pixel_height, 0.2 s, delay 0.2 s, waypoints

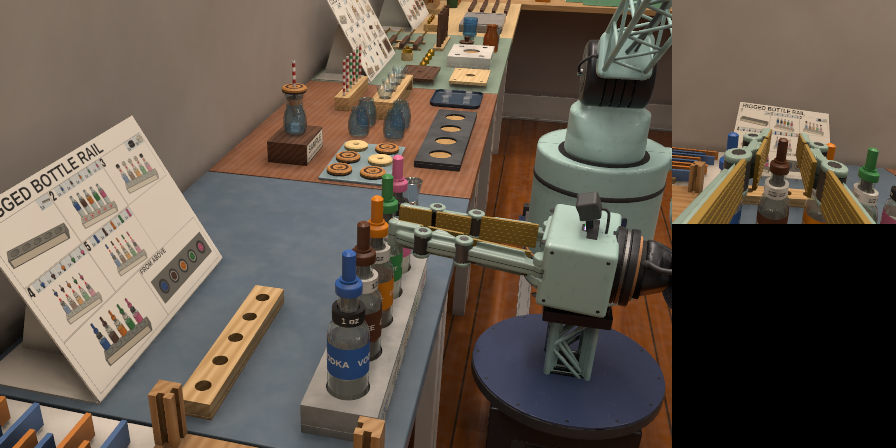R 97 414 831, -93 -3 36, 36 0 93, 37. Base. Camera 665, 0 44 90, 100 0 0

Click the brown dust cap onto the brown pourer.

R462209284500501500500 B500500500
